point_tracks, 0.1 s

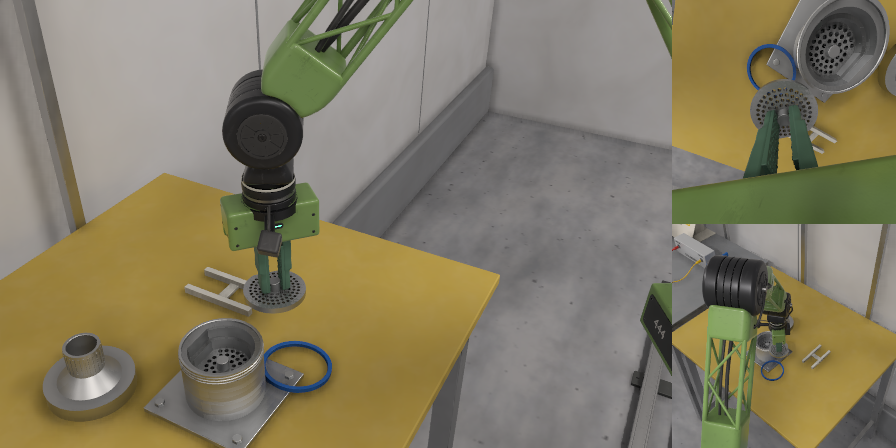R -80 85 903, 0 83 55, -95 18 -27, 15. Camera 692, 1 -83 -55
0: (269.2, 210.2, 0.837)
1: (286.6, 285.3, 0.908)
2: (260.8, 290.7, 0.898)

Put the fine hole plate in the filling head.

0: (254.6, 214.1, 0.819)
1: (267.6, 290.7, 0.890)
2: (253.2, 295.4, 0.882)
